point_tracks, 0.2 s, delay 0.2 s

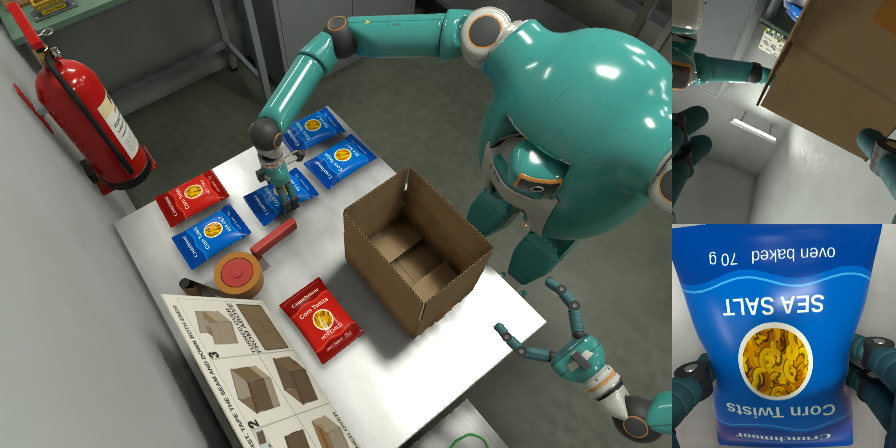R -144 -74 1186, 4 51 86, 57 69 -44, 80, tips 0 -53 146, 12 44 146, -12 44 147. L 354 155 832, -58 -69 43, -71 69 13, 106, tips 0 62 145, 12 -61 147, -12 -61 147. Base. Camera 987, -4 -52 -86
0: (273.0, 166.4, 1.083)
1: (270.6, 182.5, 1.208)
2: (290.1, 207.6, 1.164)
3: (0.000, -0.053, 0.146)
4: (0.012, 0.044, 0.146)
5: (-0.012, 0.044, 0.147)
10: (579.4, 360.4, 0.781)
11: (500.4, 329.5, 0.841)
12: (553.0, 284.3, 0.824)
13: (0.000, 0.062, 0.145)
14: (0.012, -0.061, 0.147)
15: (-0.012, -0.061, 0.147)
base: (0.000, 0.000, 0.000)

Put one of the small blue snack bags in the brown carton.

0: (270.5, 152.6, 1.035)
1: (270.2, 173.2, 1.156)
2: (286.5, 193.9, 1.121)
3: (0.000, -0.049, 0.146)
4: (0.012, 0.039, 0.146)
5: (-0.012, 0.040, 0.147)
10: (579.4, 360.4, 0.781)
11: (500.3, 329.5, 0.841)
12: (553.1, 284.2, 0.824)
14: (0.012, -0.062, 0.147)
